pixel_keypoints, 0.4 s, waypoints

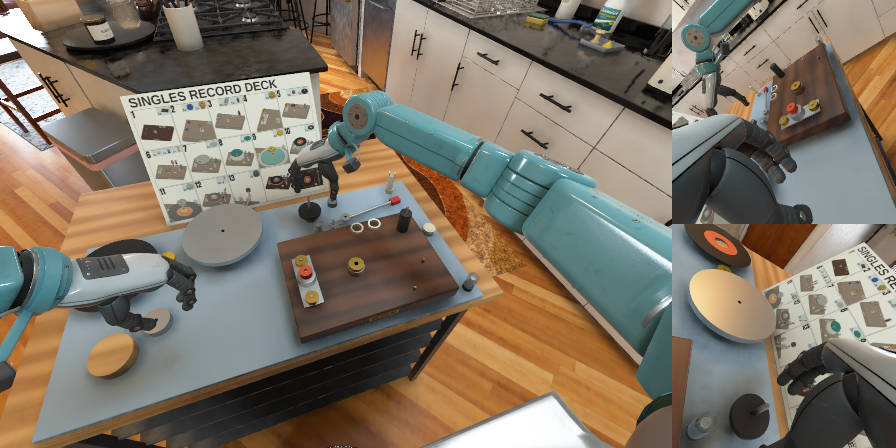R -45 -76 666, 1 67 74, -93 -27 25, 68, tips 15 5 124, 24 89 125, 6 89 125. L -237 121 412, -1 65 76, -72 52 -46, 34, tips 15 -22 124, 24 -71 125, 6 -71 125. Base. Head -18 49. Camera 561, 0 -66 -75

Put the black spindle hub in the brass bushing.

R467386523490460520454444522t500500500i500500500m500500500 L279558495305651492347610497t500500500i500500500m500500500
